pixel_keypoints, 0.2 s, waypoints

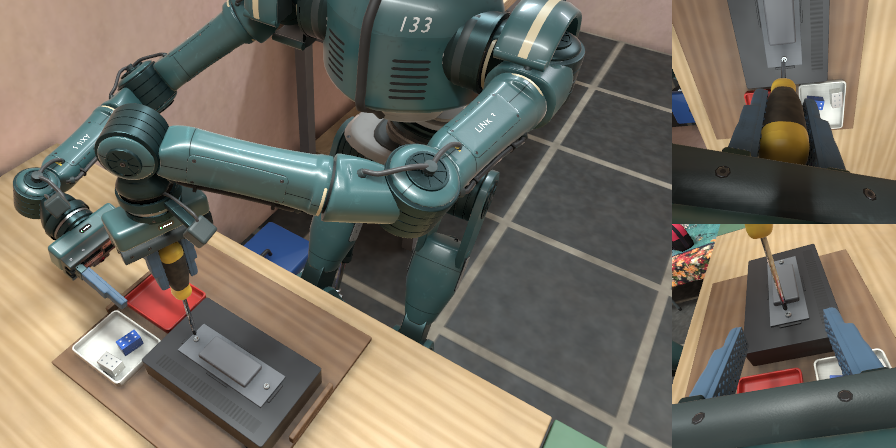R -289 85 806, 77 63 -9, -56 61 -57, 66. L -207 62 707, 0 70 72, -80 43 -42, 29. Base. Camera 773, 0 -69 -72

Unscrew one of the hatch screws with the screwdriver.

R245508500 L317470497331571511346568485 B500500500
